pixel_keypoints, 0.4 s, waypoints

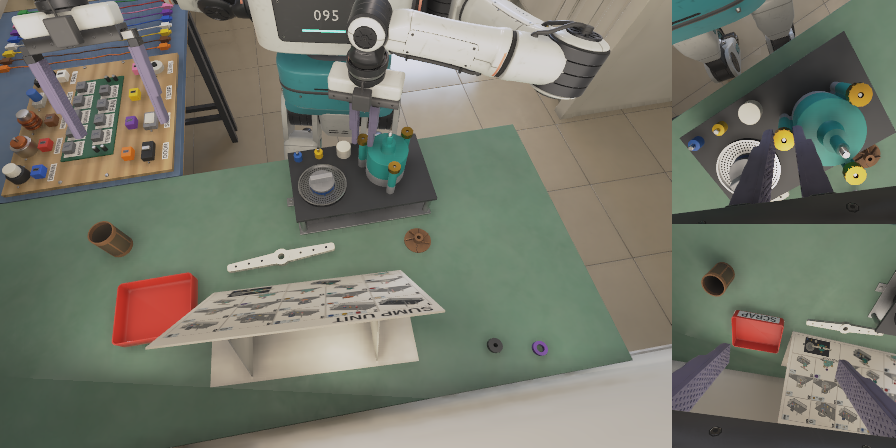R -362 -171 598, 13 81 57, 98 -20 6, 128. L 58 -185 761, 3 44 90, 97 21 -14, 22. Base. Camera 1572, -3 -44 -90

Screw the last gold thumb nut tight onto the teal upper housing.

L528306500539374499513366501 B500500500
